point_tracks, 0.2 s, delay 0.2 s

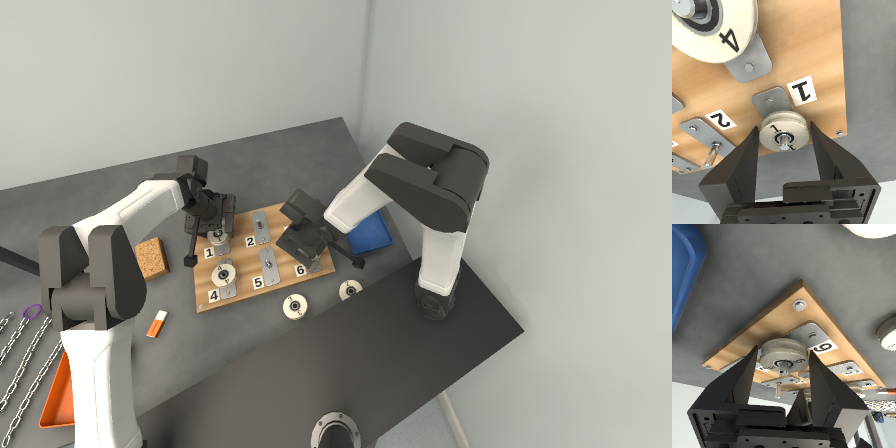R -67 75 778, -41 23 88, -51 74 -43, 69. L -324 32 802, 0 25 97, -100 2 -1, 69. Camera 1490, 0 -51 -86
0: (327.4, 243.1, 0.672)
1: (319.0, 238.2, 0.797)
2: (300.8, 264.2, 0.758)
10: (198.2, 223.7, 0.686)
11: (201.8, 234.8, 0.802)
12: (234.2, 234.2, 0.803)

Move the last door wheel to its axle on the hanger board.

0: (327.7, 243.1, 0.671)
1: (320.0, 237.5, 0.797)
2: (300.7, 265.3, 0.756)
10: (197.8, 223.5, 0.685)
11: (200.4, 234.6, 0.801)
12: (234.8, 233.9, 0.802)
